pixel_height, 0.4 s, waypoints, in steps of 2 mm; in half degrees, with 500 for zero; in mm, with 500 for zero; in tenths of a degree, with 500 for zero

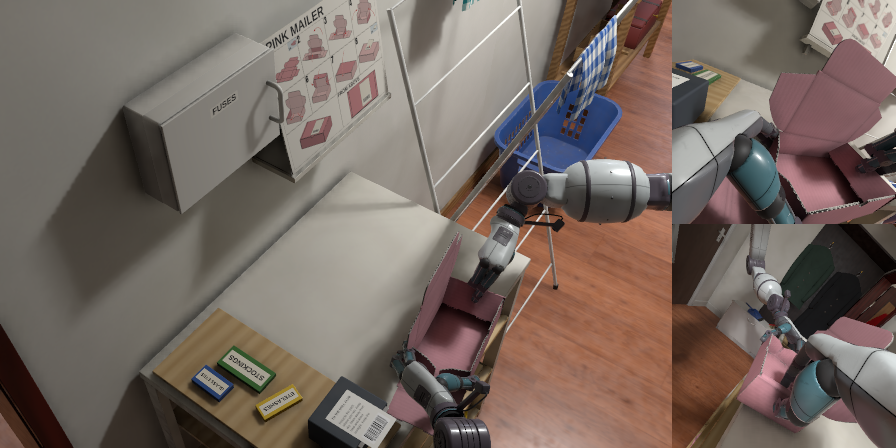R 330 1252 979, -29 93 -23, -48 -35 -80, 8, tips 22 38 153, 23 79 155, 9 54 85. L 220 1282 808, 39 55 74, 88 1 -47, 119, tips 21 25 145, 30 -134 152, 6 -127 155. Base. Camera 2094, 0 73 69, 100 0 0

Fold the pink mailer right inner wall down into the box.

R478291420500500500492t500510497i501495499m500500500 L437362407500502500499t499496501i500517505m500504500
